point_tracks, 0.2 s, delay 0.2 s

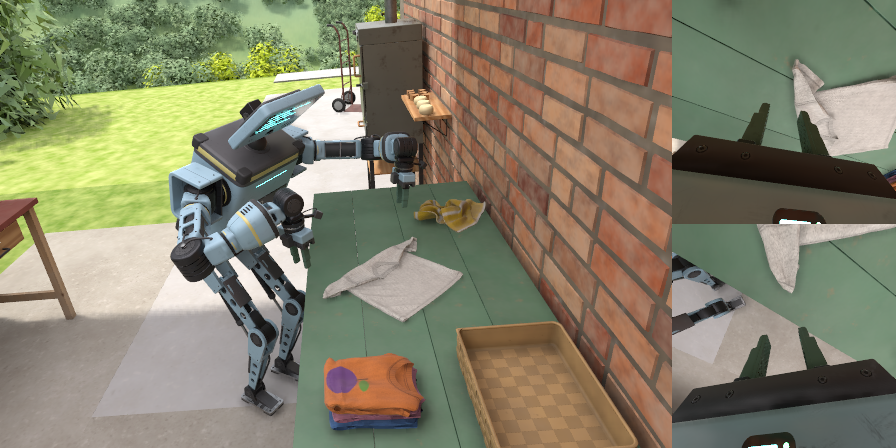R -105 115 1526, 15 86 49, 70 26 -67, 40. L 245 -82 1839, -1 93 38, 25 37 -90, 40. Base. Camera 1717, -9 -89 -45
0: (293.4, 227.2, 1.467)
1: (294.6, 257.5, 1.546)
2: (307.3, 263.5, 1.506)
10: (402.8, 169.8, 1.794)
11: (403.9, 203.7, 1.812)
12: (398.0, 198.4, 1.866)
base: (0.000, 0.000, 0.000)

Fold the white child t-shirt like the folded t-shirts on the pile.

0: (305.8, 226.0, 1.480)
1: (308.4, 255.3, 1.561)
2: (316.7, 263.5, 1.513)
10: (403.1, 173.8, 1.772)
11: (404.1, 208.0, 1.792)
12: (399.5, 202.3, 1.846)
